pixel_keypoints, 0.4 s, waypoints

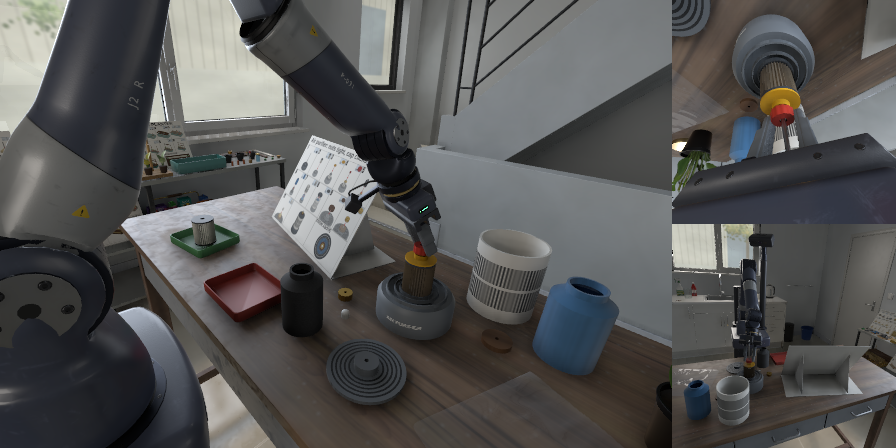R 162 36 617, 42 75 50, -32 -39 86, 30. Base. Camera 438, 3 -92 -40

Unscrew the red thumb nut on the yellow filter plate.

R565450502596540490577517510 B500500500
